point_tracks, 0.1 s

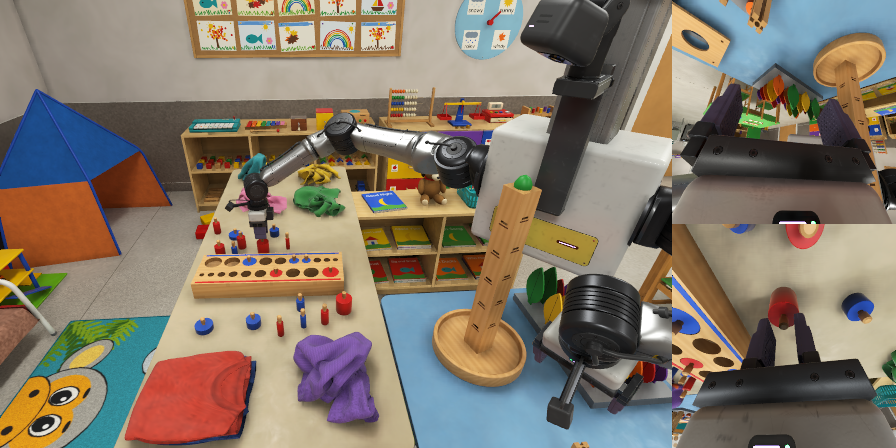R -257 30 1261, 0 86 52, -4 -52 86, 26. L 361 221 543, 32 66 68, -60 -42 69, 94. Base. Camera 754, 0 -86 -51
0: (256.6, 200.6, 1.199)
1: (259.5, 235.2, 1.242)
2: (261.4, 228.1, 1.281)
10: (590.9, 335.4, 0.461)
11: (540.8, 347.2, 0.582)
12: (622.3, 401.0, 0.503)
base: (0.000, 0.000, 0.000)

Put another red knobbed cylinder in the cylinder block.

0: (257.0, 203.9, 1.205)
1: (260.0, 237.6, 1.251)
2: (261.6, 231.5, 1.284)
